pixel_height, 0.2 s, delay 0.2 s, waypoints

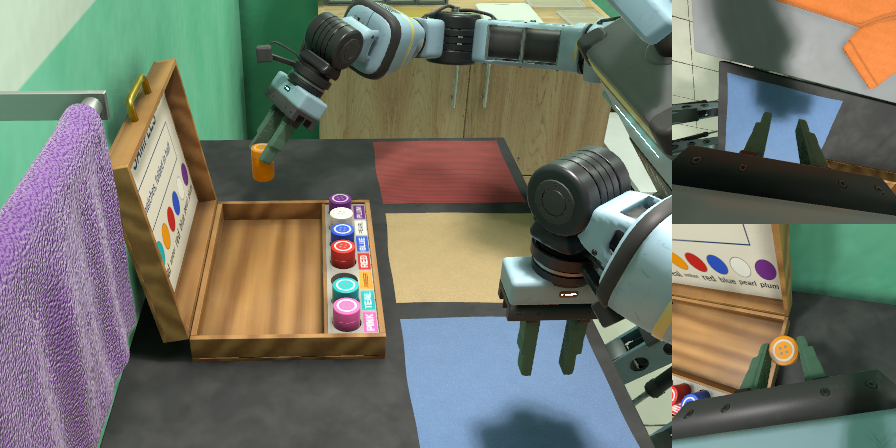R -118 558 1131, -56 79 -27, -44 0 90, 35. L 225 557 625, 0 100 0, -100 0 -4, 34. Base. Camera 680, 0 53 85, 100 0 0

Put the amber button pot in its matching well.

R281166124500471500495 L545359123500501500500 B500500500
